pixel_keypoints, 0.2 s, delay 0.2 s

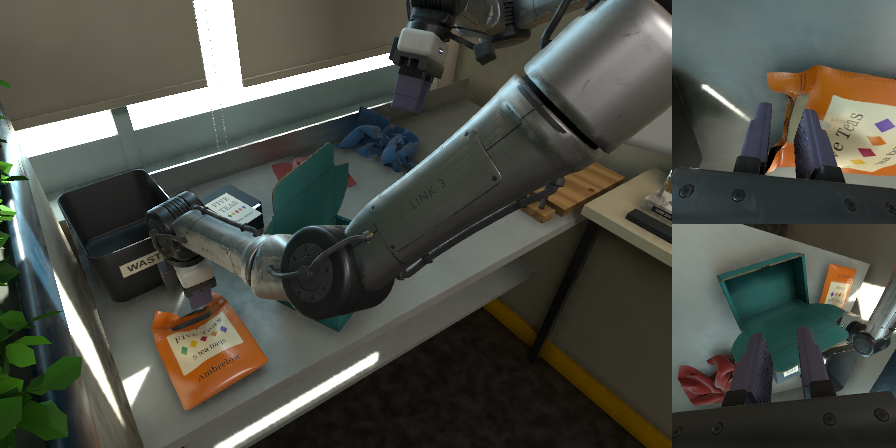R 116 -193 747, -24 93 27, -46 13 -88, 25. L -250 125 843, -3 75 66, 54 56 -62, 24. Camera 683, 1 -77 -64

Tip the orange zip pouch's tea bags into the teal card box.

R593202500575321500566317500 L348528496364619487359581506
